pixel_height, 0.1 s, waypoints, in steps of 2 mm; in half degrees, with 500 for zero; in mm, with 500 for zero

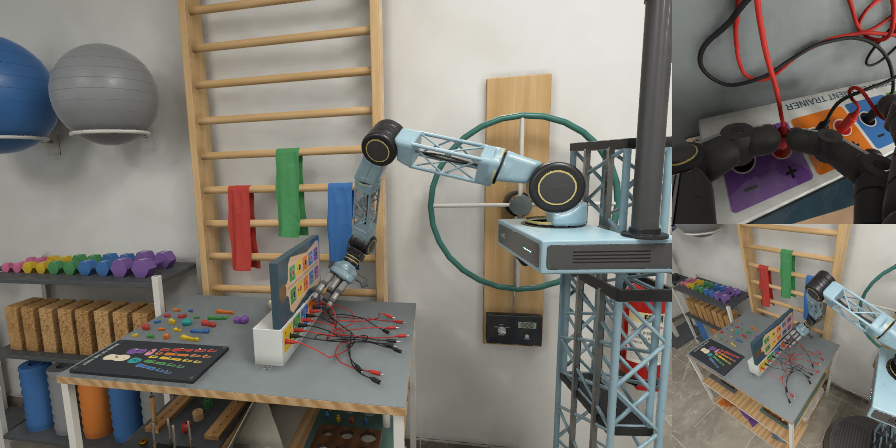R -60 529 1537, -56 77 -30, -8 -41 -91, 4, tips 0 -15 159, 30 95 176, 0 12 161, -30 94 176. Camera 1394, -1 15 99, 100 4 0

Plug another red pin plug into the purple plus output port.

R323302433500498501496t500519487i500501500m500472480r500501500
